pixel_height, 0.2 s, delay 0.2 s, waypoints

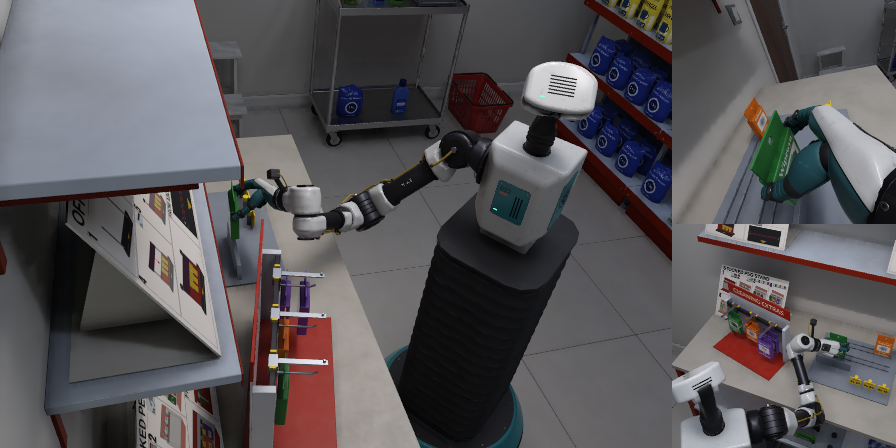R -166 1036 1272, -81 58 -11, -16 -3 99, 81, tips 14 -2 125, 23 94 126, 6 95 125, -10 43 56, -22 42 51. Base. Camera 1226, 6 65 76, 100 -10 0

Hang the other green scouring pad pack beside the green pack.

R272211178500500505486t501512502i499492501m500495500r500500500l501499501 B500500500
